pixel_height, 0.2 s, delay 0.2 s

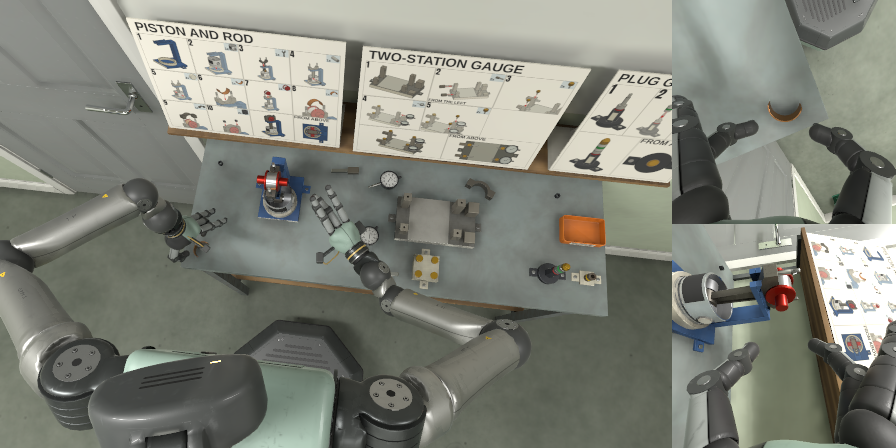R -46 1124 367, -63 -3 78, 6 -100 1, 54, tips 0 -37 145, 23 103 129, 0 35 147, -23 103 129. L -387 1242 291, 6 100 -5, -60 0 -80, 52, tips 0 36 133, 23 -99 133, 0 -34 134, -23 -100 132. Base. Camera 1307, 0 96 27, 100 0 0

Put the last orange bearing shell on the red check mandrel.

R316203183500500500501i500500500m500500500r500500500 L197245048500500500501t500501500i500495496m500500500r500497497 B500500500
